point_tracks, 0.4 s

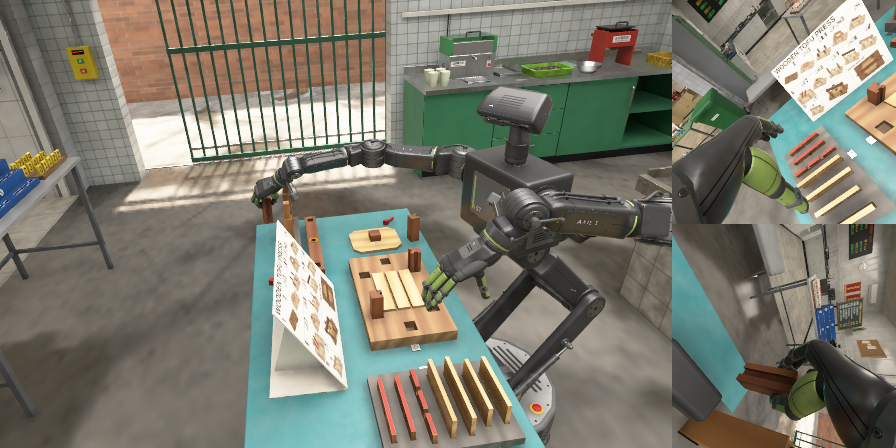R -269 -79 1722, -11 44 89, -96 18 -21, 28, tips 16 24 124, 23 66 125, 6 67 126, -10 40 62, -21 40 55. L 244 145 909, 6 87 49, 100 -6 -1, 96, tips 15 12 123, 21 -106 124, 4 -106 125, -13 -107 122, -28 -104 102. Base. Camera 903, -6 -87 -49
0: (264.2, 186.4, 1.615)
1: (271.2, 201.4, 1.727)
2: (258.8, 203.6, 1.717)
3: (0.016, 0.024, 0.124)
4: (0.023, 0.066, 0.125)
5: (0.006, 0.067, 0.126)
6: (-0.010, 0.040, 0.062)
7: (-0.021, 0.040, 0.055)
10: (459.9, 244.6, 0.850)
11: (484.0, 292.9, 0.909)
12: (426.7, 296.5, 0.910)
13: (0.015, 0.012, 0.123)
14: (0.021, -0.106, 0.124)
15: (0.004, -0.106, 0.125)
16: (-0.013, -0.107, 0.122)
17: (-0.028, -0.104, 0.102)
base: (0.000, 0.000, 0.000)

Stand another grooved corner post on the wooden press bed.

0: (261.3, 164.7, 1.572)
1: (266.7, 181.9, 1.682)
2: (258.0, 183.3, 1.675)
3: (0.017, 0.043, 0.119)
4: (0.023, 0.059, 0.123)
5: (0.006, 0.055, 0.122)
6: (-0.010, 0.041, 0.058)
7: (-0.021, 0.041, 0.052)
10: (459.9, 244.7, 0.850)
11: (484.0, 293.0, 0.909)
12: (426.7, 296.6, 0.909)
